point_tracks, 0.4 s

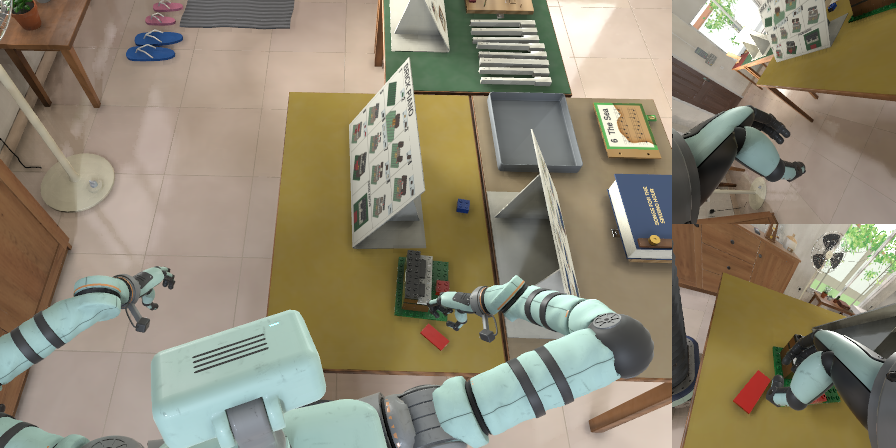R 240 219 1212, -17 67 72, -77 -54 33, 10, tips 14 23 91, 15 55 92, 5 37 62. L -370 151 1140, 0 52 86, -40 79 -47, 39, tips 12 -13 104, 18 -65 105, 3 -65 105. Base. Camera 2014, 0 -52 -86
0: (459.0, 289.0, 1.126)
1: (446.7, 324.1, 1.207)
2: (435.6, 316.1, 1.217)
3: (0.014, 0.023, 0.091)
4: (0.015, 0.055, 0.092)
5: (0.005, 0.037, 0.062)
10: (143.4, 269.0, 1.037)
11: (153.0, 305.8, 1.126)
12: (168.3, 282.4, 1.154)
13: (0.012, -0.013, 0.104)
14: (0.018, -0.065, 0.105)
15: (0.003, -0.065, 0.105)
base: (0.000, 0.000, 0.000)

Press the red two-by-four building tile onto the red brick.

0: (456.5, 298.1, 1.135)
1: (449.5, 336.9, 1.211)
2: (426.8, 317.9, 1.234)
3: (0.013, 0.000, 0.102)
4: (0.013, 0.080, 0.103)
10: (143.3, 269.1, 1.037)
11: (152.9, 305.9, 1.126)
12: (168.3, 282.3, 1.154)
13: (0.013, -0.013, 0.104)
15: (0.003, -0.066, 0.105)
